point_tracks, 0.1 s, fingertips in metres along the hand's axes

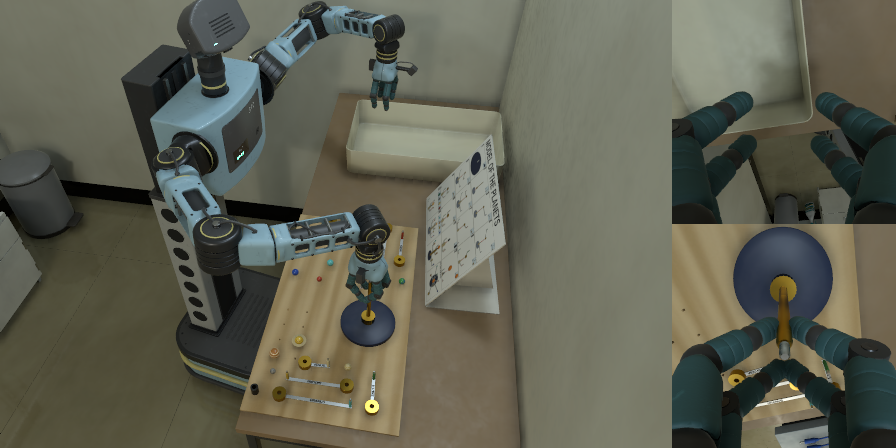R 73 159 1274, 1 71 71, 90 30 -31, 3, tips 18 -9 130, 19 10 130, -19 5 130, -19 -4 130. L 142 -373 1637, 0 70 71, -34 67 -66, 43, tips 19 30 131, 19 -29 131, -19 -29 131, -19 29 131. Base. Camera 1175, 0 -70 -71
0: (367.7, 257.2, 1.189)
1: (361.5, 289.5, 1.277)
2: (370.6, 292.9, 1.270)
3 thumb: (0.018, -0.009, 0.130)
4 index: (0.019, 0.010, 0.130)
5 middle: (-0.019, 0.005, 0.130)
6 ring: (-0.019, -0.004, 0.130)
10: (385.1, 62.2, 1.552)
11: (379.4, 104.2, 1.617)
12: (385.4, 93.4, 1.658)
13 thumb: (0.019, 0.030, 0.131)
14 index: (0.019, -0.029, 0.131)
15 middle: (-0.019, -0.029, 0.131)
16 ring: (-0.019, 0.029, 0.131)
base: (0.000, 0.000, 0.000)

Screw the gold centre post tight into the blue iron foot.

0: (364.3, 254.6, 1.193)
1: (360.1, 285.6, 1.285)
2: (364.7, 291.4, 1.273)
3 thumb: (0.019, 0.013, 0.117)
4 index: (0.019, -0.023, 0.108)
5 middle: (-0.019, -0.026, 0.107)
6 ring: (-0.019, 0.027, 0.106)
10: (385.0, 62.2, 1.552)
11: (379.4, 104.2, 1.617)
12: (385.3, 93.3, 1.658)
14 index: (0.019, -0.029, 0.132)
15 middle: (-0.019, -0.029, 0.132)
16 ring: (-0.019, 0.029, 0.132)
